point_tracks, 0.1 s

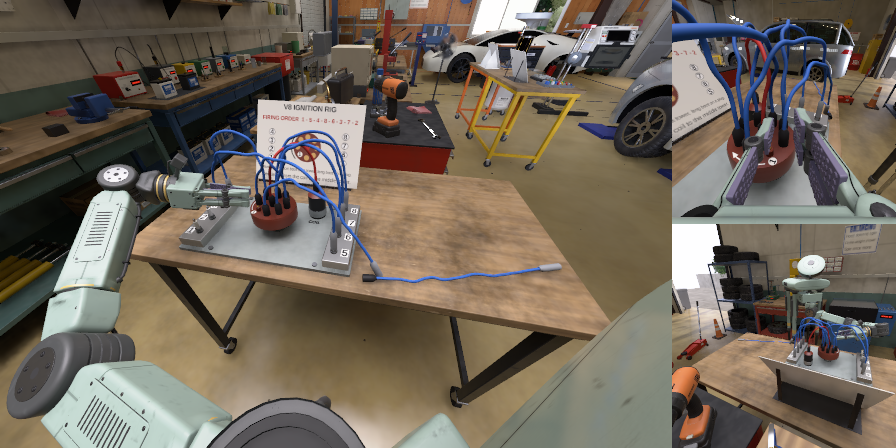R -234 -75 573, 97 4 26, 17 62 -77, 25. Base. Head -29 41. Camera 1348, 0 -75 -66
0: (187.2, 189.1, 0.543)
1: (242.6, 188.6, 0.591)
2: (240.1, 197.9, 0.556)
base: (0.000, 0.000, 0.000)
head: (-0.499, 0.722)

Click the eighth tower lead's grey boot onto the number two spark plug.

0: (183.3, 188.8, 0.529)
1: (240.0, 187.4, 0.585)
2: (238.9, 196.7, 0.552)
head: (-0.498, 0.722)
